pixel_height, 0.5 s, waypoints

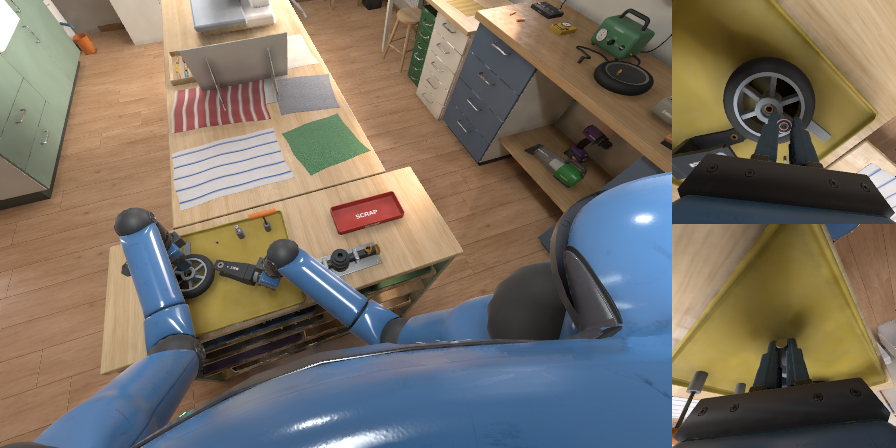R -203 803 294, -37 93 9, -22 0 -97, 13. L -450 769 329, 0 100 1, -74 -1 68, 19. Base. Camera 840, 0 86 52, 100 0 0

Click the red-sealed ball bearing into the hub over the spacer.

R266277037500500500487 L183269072500529500481 B500500500
